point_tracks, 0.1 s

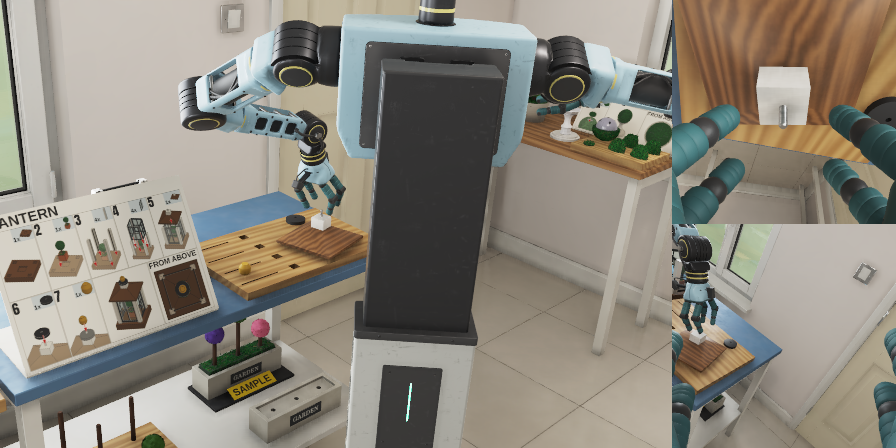R 487 -317 1846, -94 -7 33, 27 -73 63, 112, tips 19 -66 131, 19 66 131, -19 66 131, -19 -66 131. L -36 -53 1960, 12 75 65, -85 -26 46, 50, tips 19 33 131, 19 -33 131, -19 -33 131, -19 33 131. Base. Camera 879, 5 -91 -41
0: (598.9, 87.0, 1.806)
1: (541.5, 104.6, 1.805)
2: (547.5, 69.2, 1.887)
3: (0.019, -0.066, 0.131)
4: (0.019, 0.066, 0.131)
5: (-0.019, 0.066, 0.131)
6: (-0.019, -0.066, 0.131)
10: (313.7, 162.5, 1.883)
11: (308.8, 198.0, 1.976)
12: (332.6, 204.9, 1.944)
13: (0.019, 0.033, 0.131)
14: (0.019, -0.033, 0.131)
15: (-0.019, -0.033, 0.131)
16: (-0.019, 0.033, 0.131)
base: (0.000, 0.000, 0.000)

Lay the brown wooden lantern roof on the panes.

0: (598.9, 87.0, 1.806)
1: (541.5, 104.6, 1.805)
2: (547.6, 69.3, 1.887)
10: (312.9, 173.5, 1.892)
11: (308.1, 208.3, 1.986)
12: (331.8, 215.4, 1.954)
